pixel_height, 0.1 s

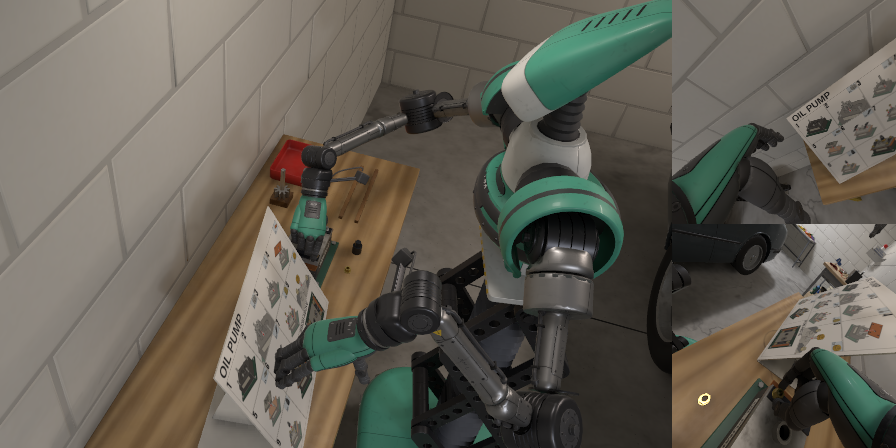R 60 1046 1057, 0 100 1, -8 1 -100, 4, tips 15 32 123, 16 60 124, 6 44 66, -10 41 58, -22 40 53. L 67 790 554, 0 100 0, 100 0 -9, 96, tips 15 12 123, 21 -106 124, 4 -106 125, -13 -107 122, -28 -104 102. Base. Camera 1132, 7 67 74, 99 -11 0

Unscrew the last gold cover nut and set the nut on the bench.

R313251086499552501497t501503500i500499500m500500500r500500500l501501499 L324371342 B500500500
